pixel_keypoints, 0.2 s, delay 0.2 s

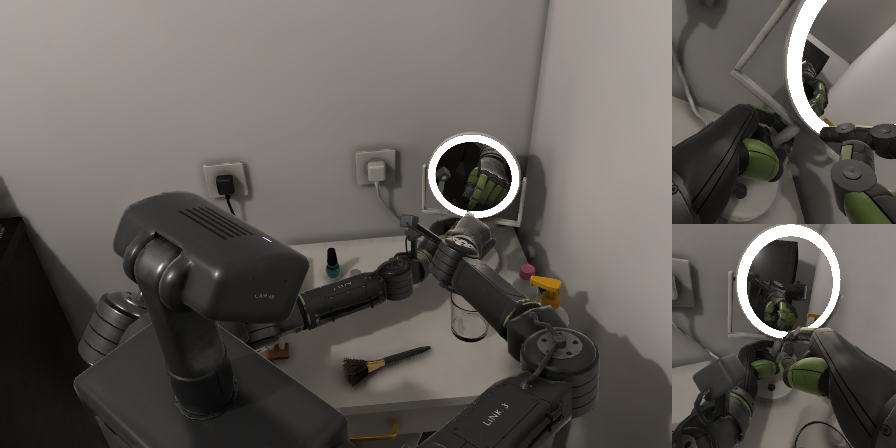R 228 44 1313, -9 34 94, 63 -71 31, 0, tips 33 78 94, 29 110 121, 5 40 64, -10 37 58, -22 37 55. L 292 25 1408, 99 -3 17, 15 62 -77, 0, tips 23 -54 115, 26 -65 123, 5 -35 85, -10 -40 66, -21 -39 60. Camera 1774, -7 -77 -63

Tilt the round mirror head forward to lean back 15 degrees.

R633500500613537500619525500t500500500i500500500m500500500r500500500l500499500 L582520502639522501636513501t501479482i496517494m500494509r500500499l500500499
